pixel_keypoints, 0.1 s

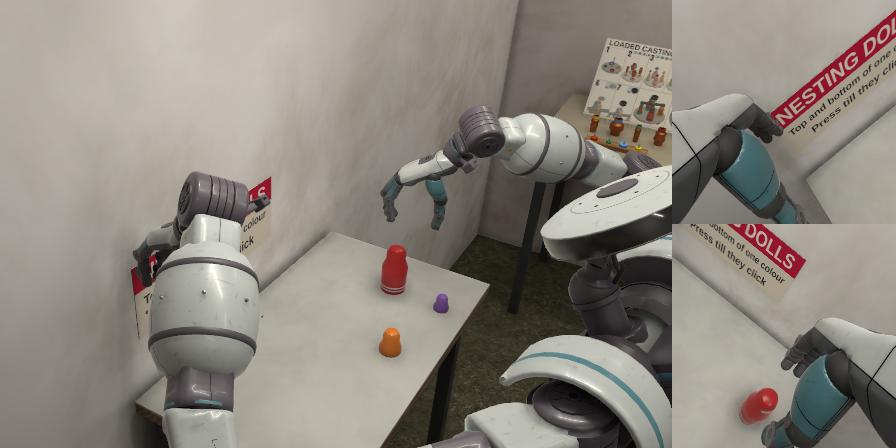R 174 -14 1622, -5 86 50, -94 -21 27, 80, tips 21 8 153, 30 108 155, 5 108 154. L -262 112 1224, -5 86 51, 77 36 -53, 119, tips 22 14 152, 30 -130 154, 6 -130 154. Camera 1018, 5 -86 -51

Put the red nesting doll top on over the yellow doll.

done
